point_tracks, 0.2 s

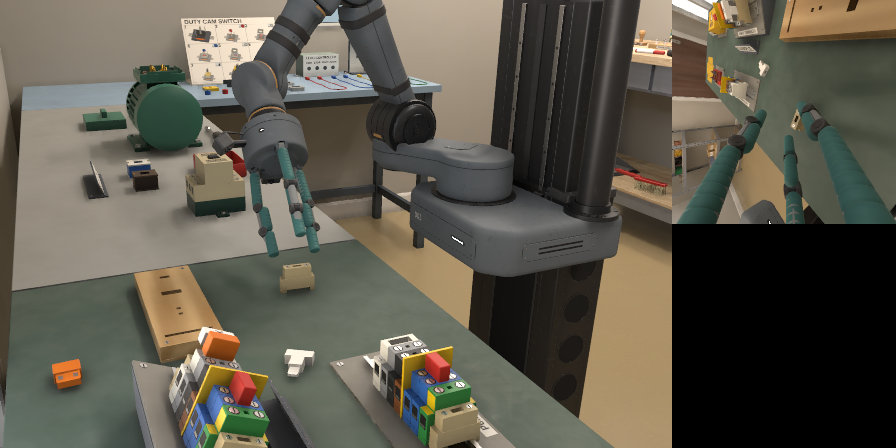R -60 22 977, 23 86 -46, -93 33 16, 56. Base. Camera 437, 1 -94 -35
0: (278.6, 170.7, 1.032)
1: (318.1, 229.7, 0.971)
2: (270.1, 246.8, 0.983)
base: (0.000, 0.000, 0.000)

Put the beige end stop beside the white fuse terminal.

0: (279.3, 180.5, 1.033)
1: (318.6, 240.3, 0.971)
2: (270.7, 257.1, 0.984)
